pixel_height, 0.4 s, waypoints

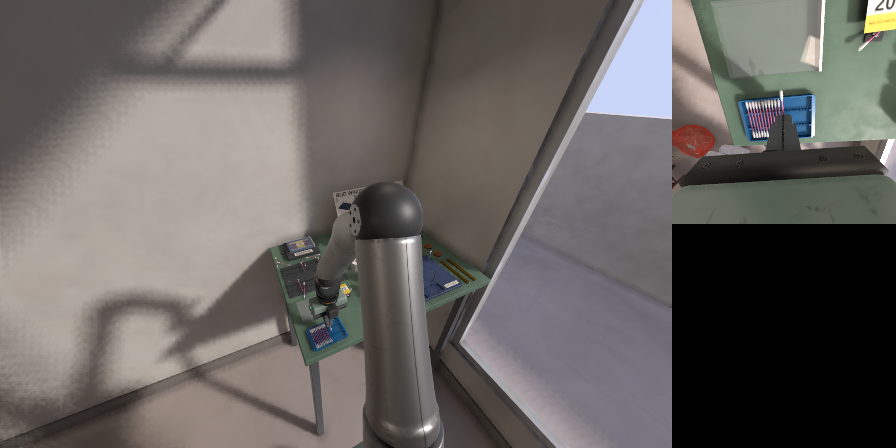R -26 675 462, 0 100 0, 90 0 43, 1. Base. Camera 719, 0 53 85, 100 0 0

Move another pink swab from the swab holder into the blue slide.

R329330024500500500499 B499500500
